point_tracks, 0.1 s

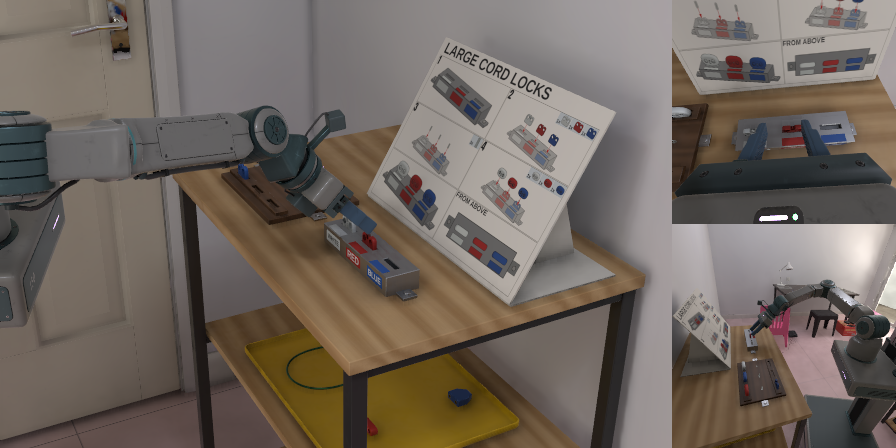R 33 -11 1444, 63 49 60, 45 39 -80, 48. Camera 1559, -1 -90 -44
0: (304.7, 173.9, 1.373)
1: (346.2, 207.2, 1.472)
2: (367.7, 225.0, 1.417)

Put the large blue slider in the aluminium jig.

0: (284.2, 157.2, 1.395)
1: (326.7, 191.0, 1.494)
2: (347.1, 207.8, 1.439)
